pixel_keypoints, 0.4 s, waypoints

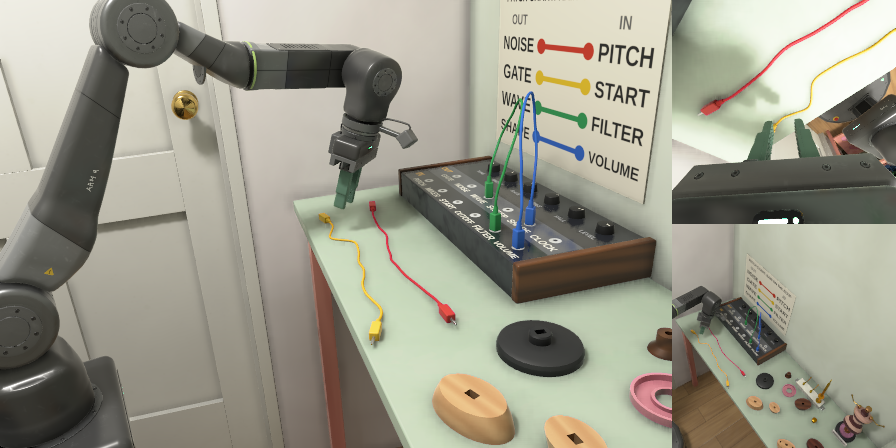R 16 -47 1003, -20 88 44, -40 33 -86, 28. Base. Camera 401, -8 -92 -38

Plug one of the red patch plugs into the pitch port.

R536379497528448522512461536 B500500500
